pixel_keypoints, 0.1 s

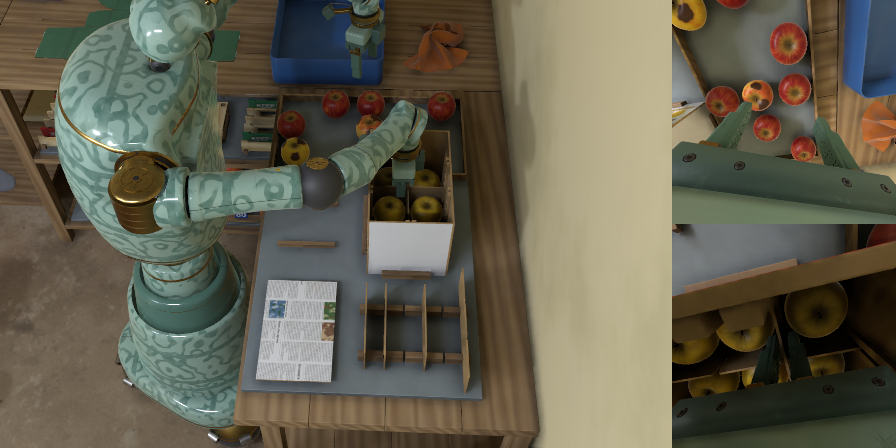R 146 -80 1779, 1 61 79, 4 -79 61, 13. L 69 -387 1886, 3 62 78, 44 -71 55, 76. Base. Camera 1454, -2 -62 -79

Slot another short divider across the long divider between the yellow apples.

R566384491564450490563428494 L528196500 B500500500
